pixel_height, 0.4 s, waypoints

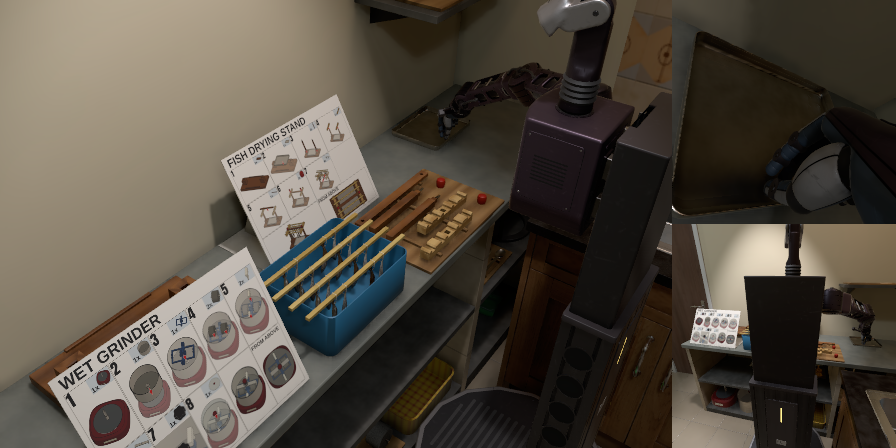R 343 1059 1879, 1 100 0, -29 0 96, 2, tips 13 32 104, 19 46 106, 5 47 105, -8 33 55, -18 32 50. Base. Camera 1079, 0 60 80, 100 -1 0

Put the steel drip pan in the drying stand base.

R453139019500501500499t500500500i500501500m500499500r500501500l501500501 B500500500
